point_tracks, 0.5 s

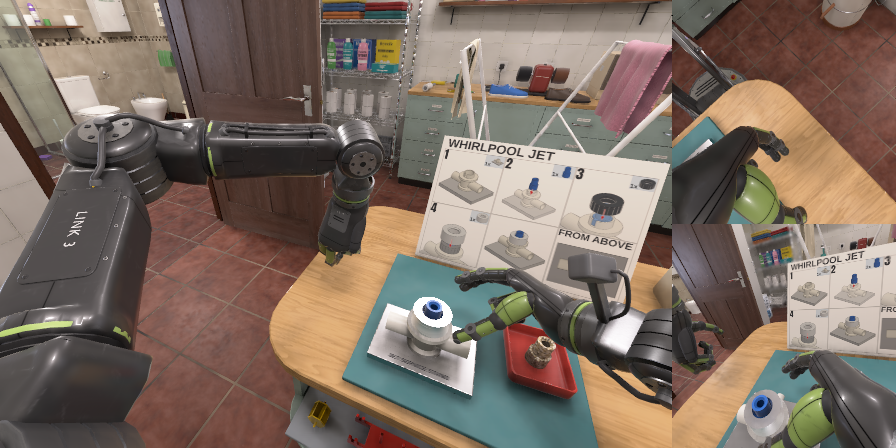R 192 124 443, -69 40 61, 37 -53 76, 92, tips 15 -7 124, 24 100 125, 6 100 125, -10 41 62, -22 40 57. L 18 23 597, 25 22 94, 47 -88 8, 66, tips 15 -6 124, 24 -88 126, 7 -88 126, -10 -41 66, -22 -39 60. Base. Camera 490, 0 -83 -56
0: (553.7, 284.0, 0.370)
1: (461.3, 336.2, 0.400)
2: (464.2, 280.5, 0.485)
3: (0.015, -0.007, 0.124)
4: (0.024, 0.100, 0.125)
5: (0.006, 0.100, 0.125)
6: (-0.010, 0.041, 0.062)
7: (-0.022, 0.040, 0.057)
10: (327.5, 221.4, 0.484)
11: (353.9, 215.9, 0.600)
12: (333.9, 253.5, 0.593)
13: (0.015, -0.006, 0.124)
14: (0.024, -0.088, 0.126)
15: (0.007, -0.088, 0.126)
16: (-0.010, -0.041, 0.066)
17: (-0.022, -0.039, 0.060)
base: (0.000, 0.000, 0.000)

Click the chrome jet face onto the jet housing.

0: (668.2, 270.0, 0.313)
1: (550.5, 331.8, 0.344)
2: (536.1, 270.3, 0.428)
3: (0.015, -0.006, 0.124)
6: (-0.010, 0.041, 0.066)
7: (-0.022, 0.040, 0.058)
10: (327.8, 221.4, 0.483)
11: (354.1, 215.9, 0.599)
12: (334.2, 253.5, 0.593)
16: (-0.010, -0.041, 0.065)
17: (-0.021, -0.039, 0.059)
